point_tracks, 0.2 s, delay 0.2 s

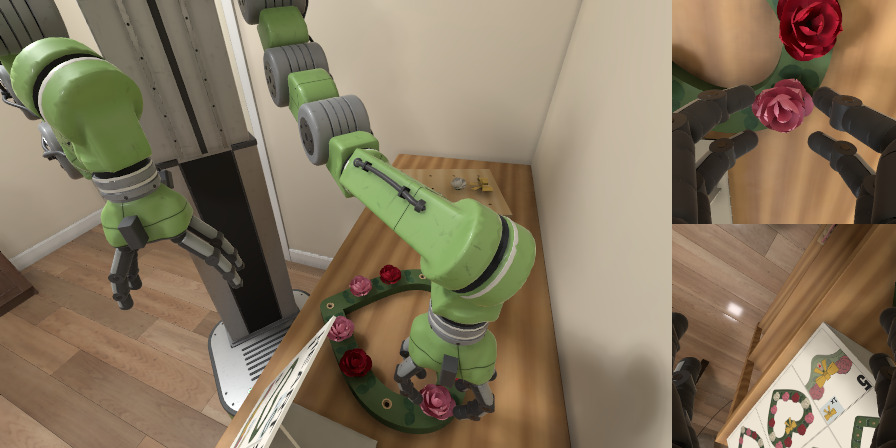R -217 81 438, 9 81 58, 98 -18 10, 126, tips 18 -74 147, 18 74 147, -18 74 147, -18 -74 147. L 142 227 422, 8 81 59, 93 16 -34, 38, tips 18 27 146, 18 -28 147, -18 -27 147, -18 27 147. Base. Camera 512, -8 -81 -58
0: (144.9, 209.9, 0.368)
1: (129.2, 290.2, 0.431)
2: (234.6, 270.1, 0.445)
3: (0.018, -0.074, 0.147)
4: (0.018, 0.074, 0.147)
5: (-0.018, 0.074, 0.147)
6: (-0.018, -0.074, 0.147)
10: (451.1, 337.3, 0.351)
11: (461.6, 396.2, 0.412)
12: (417.2, 381.7, 0.432)
13: (0.018, 0.027, 0.146)
14: (0.018, -0.028, 0.147)
15: (-0.018, -0.027, 0.147)
16: (-0.018, 0.027, 0.147)
base: (0.000, 0.000, 0.000)

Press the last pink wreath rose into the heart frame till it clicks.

0: (145.0, 209.8, 0.368)
1: (129.1, 290.1, 0.431)
2: (234.6, 270.0, 0.445)
10: (450.2, 338.2, 0.353)
11: (450.5, 393.3, 0.418)
12: (426.2, 385.4, 0.429)
13: (0.018, 0.013, 0.145)
14: (0.018, -0.010, 0.144)
15: (-0.018, -0.010, 0.144)
16: (-0.018, 0.010, 0.144)
